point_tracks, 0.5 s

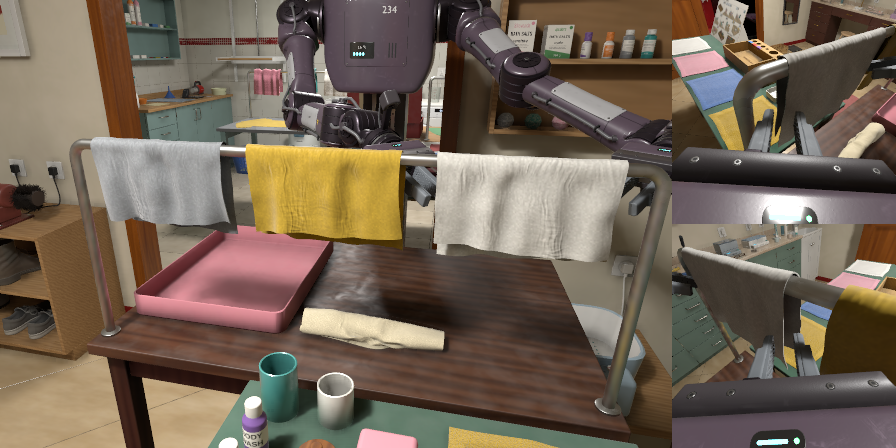R 141 -43 679, 45 61 -66, -88 17 -45, 22. L 389 -30 619, -77 51 -37, -56 -29 77, 24. Base. Camera 510, 0 -94 -35
0: (387.9, 153.3, 0.758)
1: (441.3, 192.3, 0.689)
2: (418.9, 196.3, 0.670)
10: (667.0, 160.0, 0.664)
11: (605.7, 197.0, 0.636)
12: (639.6, 205.2, 0.602)
base: (0.000, 0.000, 0.000)

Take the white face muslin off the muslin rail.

0: (400.5, 155.7, 0.746)
1: (456.1, 195.8, 0.677)
2: (433.7, 199.9, 0.658)
10: (652.5, 161.3, 0.661)
11: (590.4, 198.4, 0.633)
12: (623.7, 206.7, 0.600)
